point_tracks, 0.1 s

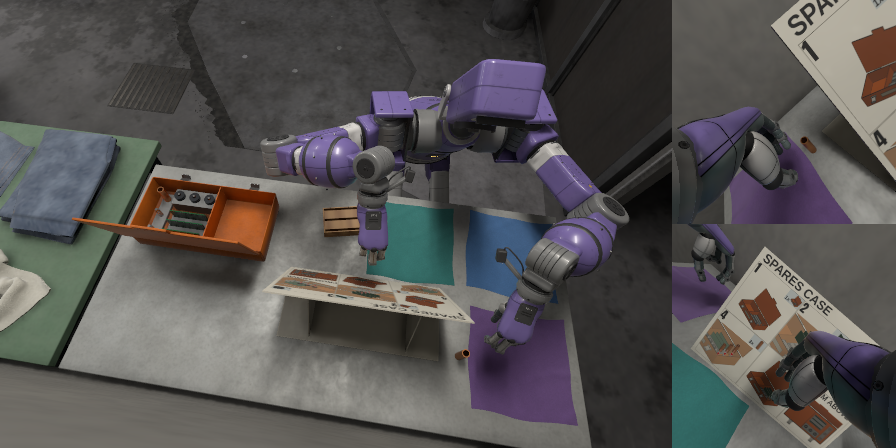R 92 60 851, -1 46 89, 0 89 -46, 20, tips 15 29 124, 23 64 126, 6 65 125, -10 40 66. L 362 241 808, -1 45 89, 35 -84 42, 32, tips 16 -23 125, 24 -71 125, 7 -70 126, -10 -40 66. Base. Camera 955, 1 -46 -89
0: (379.0, 225.2, 0.744)
1: (372.6, 240.3, 0.860)
2: (373.5, 255.7, 0.841)
3: (0.015, 0.029, 0.124)
4: (0.023, 0.064, 0.126)
5: (0.006, 0.065, 0.125)
6: (-0.010, 0.040, 0.066)
10: (517.4, 317.1, 0.701)
11: (494.7, 317.4, 0.819)
12: (491.1, 339.3, 0.797)
13: (0.016, -0.023, 0.125)
14: (0.024, -0.071, 0.125)
15: (0.007, -0.070, 0.126)
16: (-0.010, -0.040, 0.066)
base: (0.000, 0.000, 0.000)

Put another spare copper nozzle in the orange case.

0: (379.0, 225.3, 0.744)
1: (372.7, 240.4, 0.860)
2: (373.6, 255.6, 0.841)
3: (0.014, 0.029, 0.124)
10: (505.9, 331.4, 0.697)
11: (485.4, 330.4, 0.815)
12: (480.5, 352.6, 0.792)
13: (0.015, -0.023, 0.125)
14: (0.024, -0.070, 0.126)
